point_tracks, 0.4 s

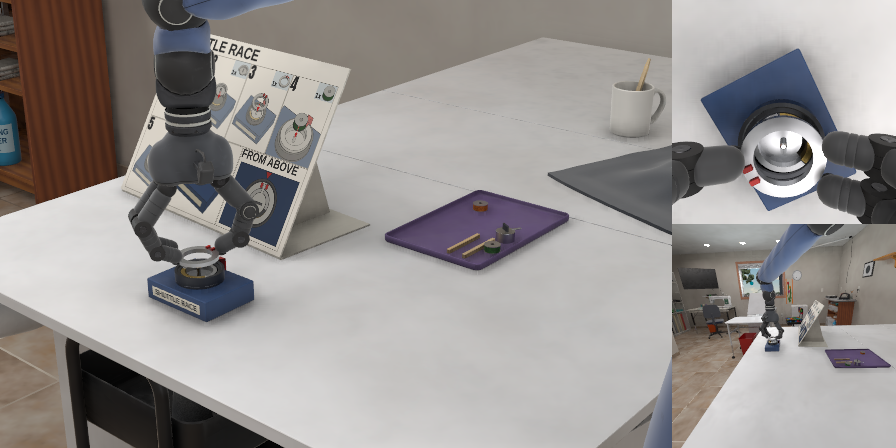R -189 40 1526, 1 93 38, -95 13 -29, 47, tips 0 -37 160, 15 33 161, -15 33 161. Base. Camera 685, -1 -92 -38
0: (190.5, 169.5, 1.481)
1: (220.2, 249.2, 1.536)
2: (171.5, 256.0, 1.517)
3: (0.000, -0.037, 0.160)
4: (0.015, 0.033, 0.161)
5: (-0.015, 0.033, 0.161)
base: (0.000, 0.000, 0.000)

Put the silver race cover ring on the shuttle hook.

0: (191.3, 171.7, 1.482)
1: (215.4, 252.0, 1.535)
2: (177.8, 257.3, 1.520)
3: (0.000, -0.033, 0.160)
4: (0.015, 0.029, 0.159)
5: (-0.015, 0.030, 0.159)
